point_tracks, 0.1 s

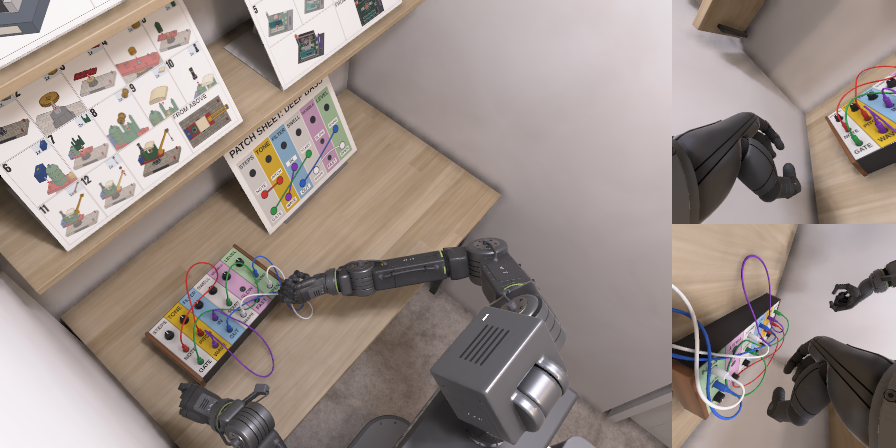R -128 143 1333, -77 -33 54, -60 66 -45, 12, tips 14 22 91, 14 56 91, 5 37 62, -8 34 55, -18 33 50. L -294 370 1135, -36 34 87, 82 55 12, 12, tips 14 -22 90, 14 -57 92, 5 -37 62, -8 -34 55, -18 -33 50. Base. Camera 2187, 6 -51 -86
0: (319.9, 300.5, 1.269)
1: (287.3, 276.2, 1.340)
2: (279.2, 285.3, 1.326)
3: (0.014, 0.022, 0.091)
4: (0.014, 0.056, 0.091)
5: (0.005, 0.037, 0.062)
6: (-0.008, 0.034, 0.055)
7: (-0.018, 0.033, 0.050)
10: (203.9, 394.7, 1.030)
11: (202.2, 401.8, 1.137)
12: (189.3, 394.1, 1.133)
13: (0.014, -0.022, 0.090)
14: (0.014, -0.057, 0.092)
15: (0.005, -0.037, 0.062)
16: (-0.008, -0.034, 0.055)
17: (-0.018, -0.033, 0.050)
base: (0.000, 0.000, 0.000)

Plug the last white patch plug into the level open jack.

0: (319.2, 300.7, 1.264)
1: (287.6, 276.5, 1.339)
2: (279.2, 285.2, 1.325)
3: (0.014, 0.022, 0.090)
6: (-0.008, 0.034, 0.056)
10: (204.1, 394.7, 1.030)
11: (202.4, 401.9, 1.137)
12: (189.4, 394.1, 1.133)
13: (0.014, -0.022, 0.091)
